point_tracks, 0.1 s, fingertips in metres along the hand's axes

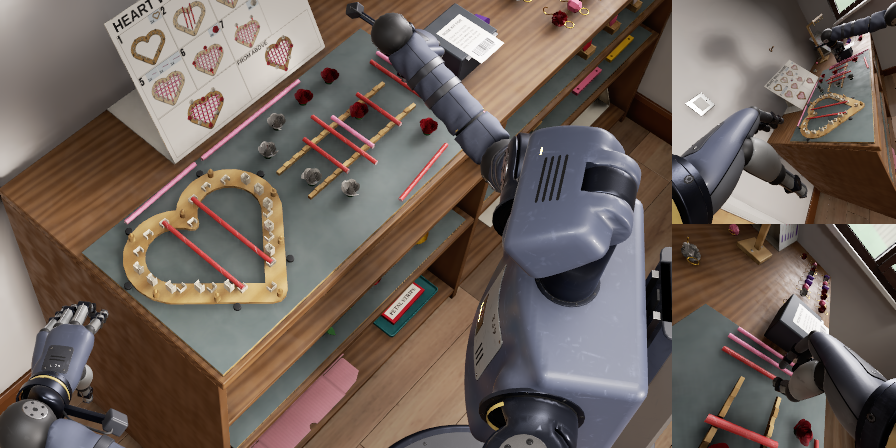R 145 -298 2085, -5 55 83, 66 -61 45, 6, tips 15 32 124, 16 62 125, 6 44 74, -10 41 66, -21 39 59. L -345 186 1509, 3 18 98, -10 98 -18, 96, tips 15 12 123, 21 -106 124, 4 -106 125, -13 -107 122, -28 -104 102. Camera 1621, 5 -56 -83
0: (416.3, 27.4, 1.985)
1: (404.9, 74.3, 2.079)
2: (413.3, 67.0, 2.091)
3 thumb: (0.015, 0.032, 0.124)
4 index: (0.016, 0.062, 0.125)
5 middle: (0.006, 0.044, 0.074)
6 ring: (-0.010, 0.041, 0.066)
7 little: (-0.021, 0.039, 0.059)
10: (68.0, 348.5, 1.391)
11: (85.7, 395.2, 1.498)
12: (97.4, 313.3, 1.519)
13 thumb: (0.015, 0.012, 0.123)
14 index: (0.021, -0.106, 0.124)
15 middle: (0.004, -0.106, 0.125)
16 ring: (-0.013, -0.107, 0.122)
17 little: (-0.028, -0.104, 0.102)

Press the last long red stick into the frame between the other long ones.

0: (416.1, 27.1, 1.986)
1: (404.7, 74.3, 2.079)
2: (413.2, 67.0, 2.091)
10: (68.1, 348.5, 1.391)
11: (85.8, 395.2, 1.498)
12: (97.5, 313.3, 1.519)
